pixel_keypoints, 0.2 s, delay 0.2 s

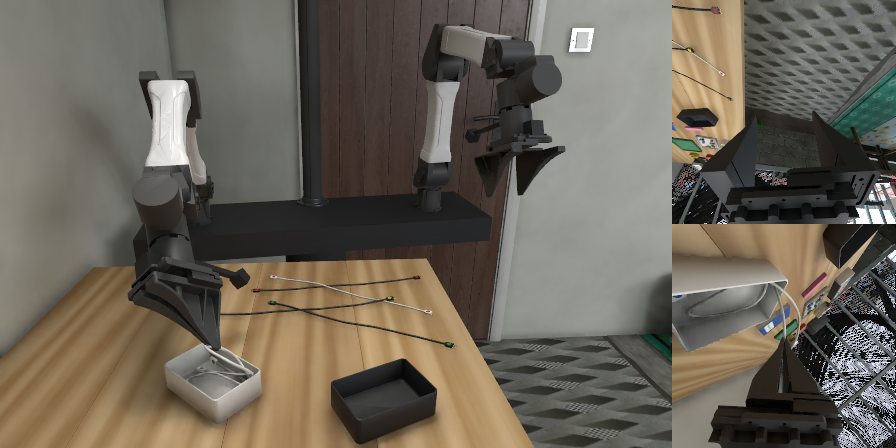R -159 154 607, 33 76 -56, 71 -59 -38, 1. L 324 -65 892, 8 100 -2, 92 -7 40, 75. Camera 1249, 0 -94 -34

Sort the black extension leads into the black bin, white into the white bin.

R361555517372673542376668538
